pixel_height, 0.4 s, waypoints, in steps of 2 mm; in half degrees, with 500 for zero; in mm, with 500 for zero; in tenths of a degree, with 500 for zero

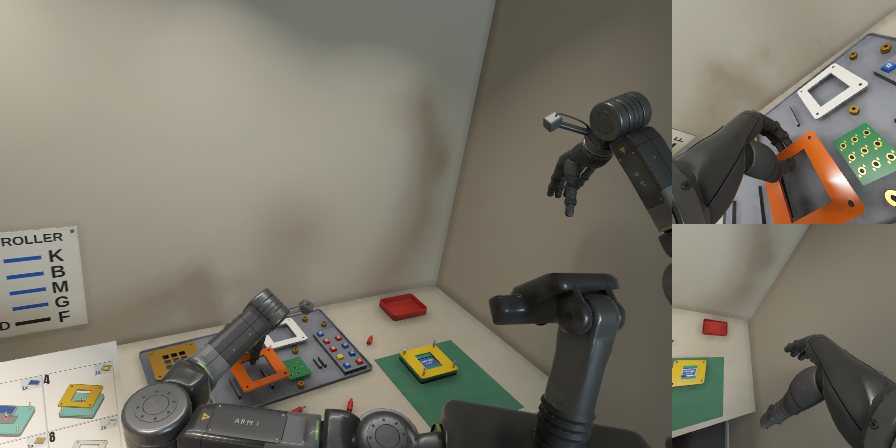R 498 305 945, 0 100 0, 14 0 99, 96, tips 15 -12 123, 21 106 124, 4 106 125, -13 107 122, -28 104 102. L -123 743 921, -1 100 2, 51 3 -86, 14, tips 15 -32 125, 23 -61 125, 7 -60 125, -10 -42 56, -22 -41 51. Base. Camera 1599, 4 39 92, 99 -10 0

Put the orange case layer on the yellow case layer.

R560200647500500500500 L315341439499503500486t500485496i499506499m499508497r500500500l501501500 B500500500
